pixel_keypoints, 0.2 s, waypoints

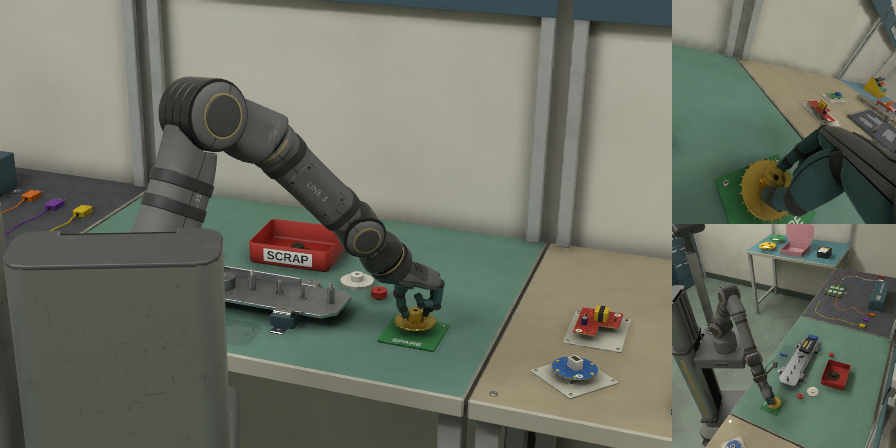R 125 135 1728, -5 76 65, 99 -6 14, 10, tips 13 22 104, 13 53 106, 6 37 61. Base. Camera 1664, 0 -93 -38

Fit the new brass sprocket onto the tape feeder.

R587530497573617498586616497t501512497i502485495m500500497 B500500500
